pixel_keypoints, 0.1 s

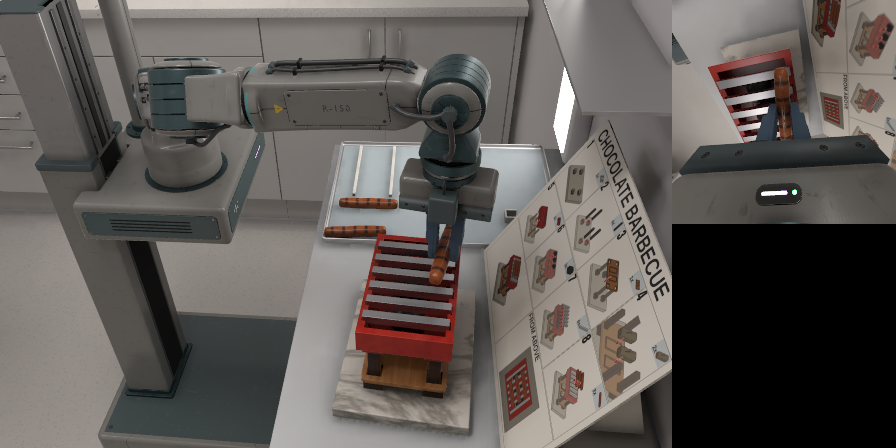R 140 32 844, 5 77 64, 95 16 -27, 17. Base. Camera 1637, -5 -77 -63

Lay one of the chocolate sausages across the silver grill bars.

R608445484594556481610558488 B500500500
